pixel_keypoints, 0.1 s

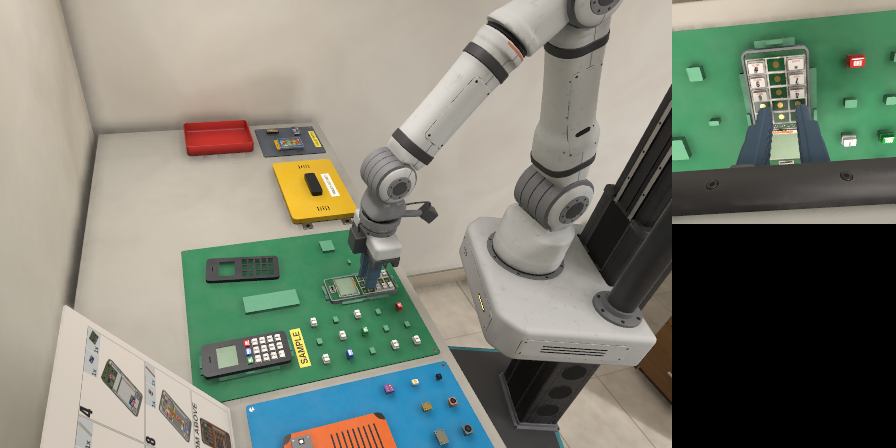R 59 97 871, -10 77 63, 30 62 -72, 20. Camera 645, 9 -78 -62

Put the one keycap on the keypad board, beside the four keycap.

R535522465521585468529610467
